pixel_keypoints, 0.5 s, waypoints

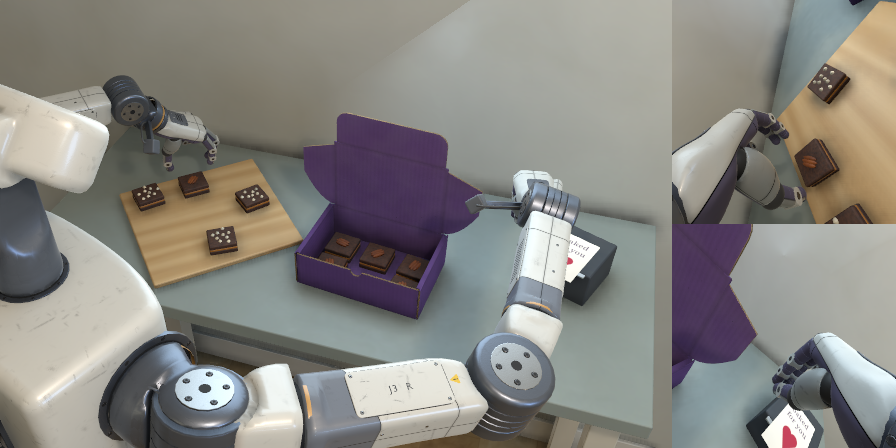R 315 -15 1308, 6 49 87, 13 -87 47, 0, tips 15 42 124, 21 53 126, 4 52 125, -13 51 121, -28 53 109. L -303 -130 1574, -10 58 81, -92 26 -30, 67, tips 15 -6 125, 24 -88 125, 6 -88 126, -10 -40 66, -21 -39 59. Camera 1835, -1 -75 -66

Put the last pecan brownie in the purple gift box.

R692429500t500504499i500497498m500499500r500500500l500500500 L355377521340439521376425519t500498500i500501500m500502500r500500500l500500500
